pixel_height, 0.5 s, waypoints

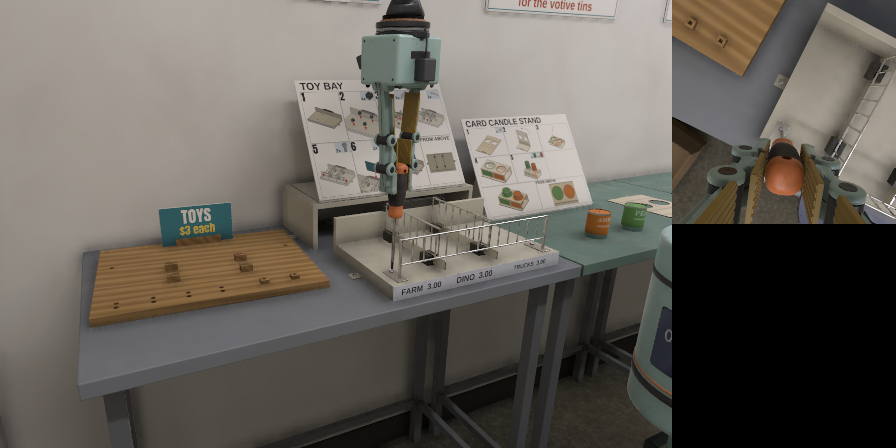R 110 194 869, 0 100 0, 71 0 70, 31. Base. Camera 411, 0 31 95, 100 0 0

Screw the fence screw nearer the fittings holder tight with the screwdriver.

R393177218501406501491
